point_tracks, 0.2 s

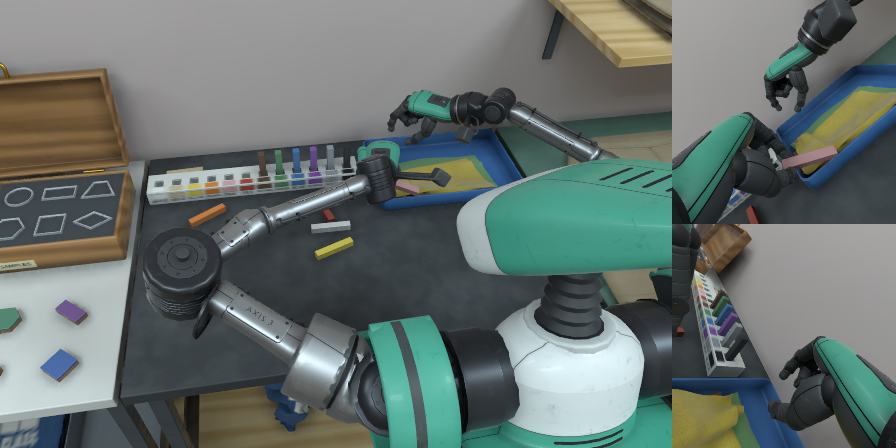R 140 -196 1157, -42 44 79, -77 -64 -5, 17, tips 15 24 124, 15 69 126, 6 43 74, -10 40 66, -21 39 59. L 104 -87 1051, 10 40 91, -6 92 -40, 2, tips 15 -35 124, 16 -60 125, 7 -44 64, -10 -41 57, -22 -42 52. Base. Camera 1593, 1 -70 -72
0: (430.7, 97.5, 1.062)
1: (406.1, 137.9, 1.158)
2: (393.2, 126.9, 1.156)
3: (0.015, 0.024, 0.124)
4: (0.015, 0.069, 0.126)
5: (0.006, 0.043, 0.074)
6: (-0.010, 0.040, 0.066)
7: (-0.021, 0.039, 0.059)
10: (387.2, 146.3, 0.942)
11: (387.6, 183.6, 1.047)
12: (387.8, 173.8, 1.055)
13: (0.015, -0.035, 0.124)
14: (0.016, -0.060, 0.125)
15: (0.007, -0.044, 0.064)
16: (-0.010, -0.041, 0.057)
17: (-0.022, -0.042, 0.052)
base: (0.000, 0.000, 0.000)

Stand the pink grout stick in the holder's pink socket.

0: (430.7, 97.0, 1.061)
1: (406.1, 137.4, 1.157)
2: (393.2, 126.3, 1.156)
3: (0.015, 0.025, 0.124)
5: (0.006, 0.043, 0.075)
6: (-0.009, 0.040, 0.066)
10: (371.9, 142.8, 0.936)
11: (368.8, 177.5, 1.045)
12: (370.7, 168.4, 1.051)
13: (0.015, -0.043, 0.122)
14: (0.017, -0.053, 0.123)
16: (-0.010, -0.041, 0.058)
17: (-0.021, -0.041, 0.053)
